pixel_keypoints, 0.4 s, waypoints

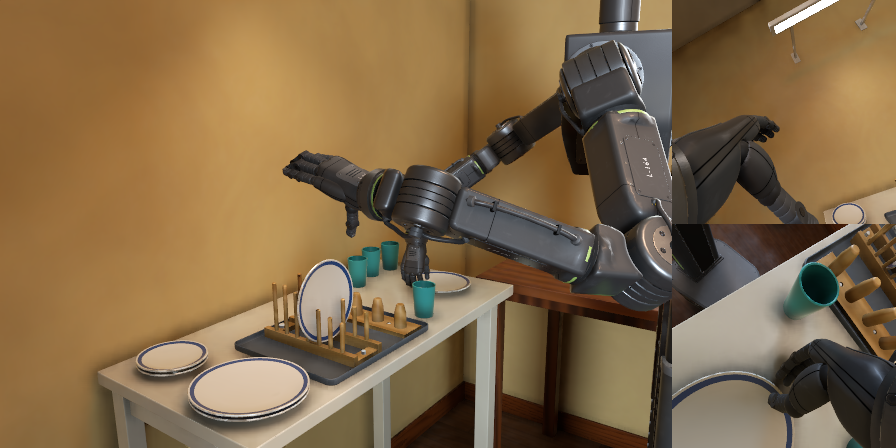R 240 154 1676, 34 67 67, -41 74 -54, 18, tips 13 24 104, 18 55 105, 3 54 105, -10 55 102, -23 57 92. L -17 -35 884, -41 42 81, 62 78 -10, 81, tips 13 20 98, 18 -99 98, 4 -100 100, -11 -100 96, -24 -97 79. Base. Camera 1386, -3 -97 -23

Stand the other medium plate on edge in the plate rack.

R577553504591586504586603504t500499501i500500500l500500500 L524399500i500500500r500499500l500499499 B500500500
